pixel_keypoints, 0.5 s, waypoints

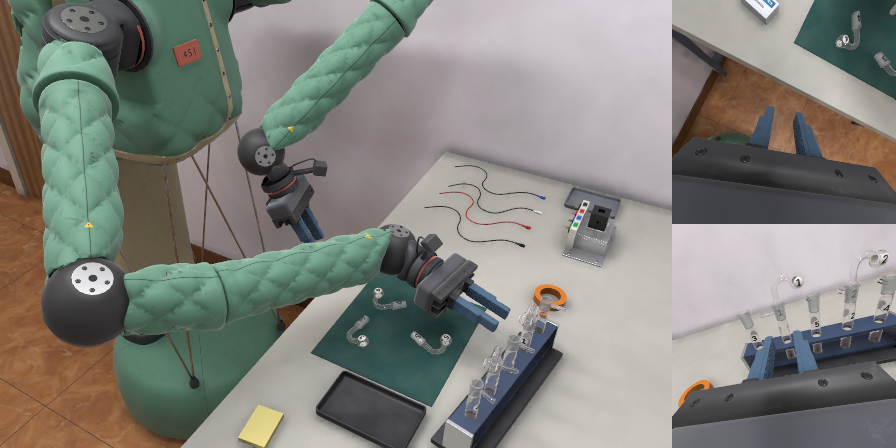R 254 147 991, 75 49 -44, -66 45 -60, 26. L -43 31 1241, 46 79 41, -28 56 -78, 28. Camera 804, -1 -81 -59

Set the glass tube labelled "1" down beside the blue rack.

R618599482689648480675672480 L448449500
